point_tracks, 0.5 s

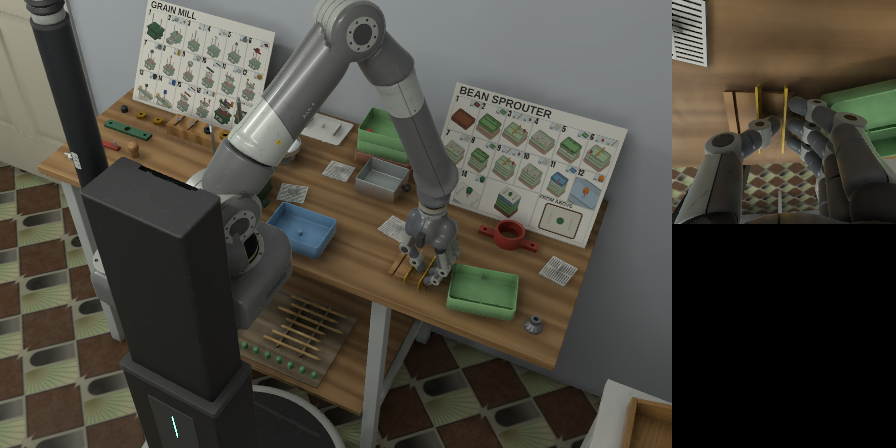R 212 99 1675, 3 73 69, 87 31 -37, 8, tips 0 -17 176, 30 15 178, 0 15 178, -30 15 178. Base. Camera 1282, 2 -71 -70
0: (429.8, 228.4, 1.592)
1: (421.0, 263.7, 1.680)
2: (432.3, 267.9, 1.669)
3: (0.000, -0.017, 0.176)
4: (0.030, 0.015, 0.178)
5: (0.000, 0.015, 0.178)
6: (-0.030, 0.015, 0.178)
base: (0.000, 0.000, 0.000)

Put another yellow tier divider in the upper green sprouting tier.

0: (429.2, 224.9, 1.587)
1: (423.1, 261.6, 1.672)
2: (431.1, 264.4, 1.664)
3: (0.000, -0.011, 0.174)
4: (0.030, 0.010, 0.177)
5: (0.000, 0.009, 0.177)
6: (-0.030, 0.010, 0.177)
